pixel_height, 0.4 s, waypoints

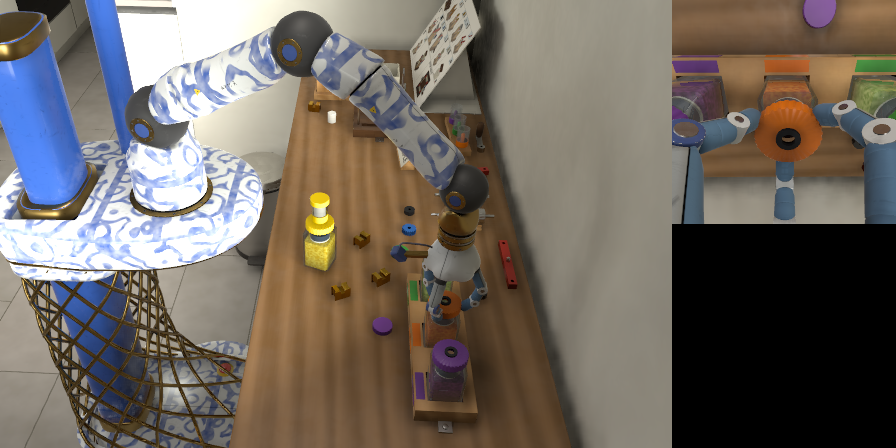R 202 824 788, 1 100 0, 54 -1 84, 50, tips 0 -30 145, 32 18 145, -28 17 145. Base. Camera 943, 1 63 77, 100 -1 0

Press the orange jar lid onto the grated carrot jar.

R444303118500500501478t500501500i499500500m501500500 B500500500
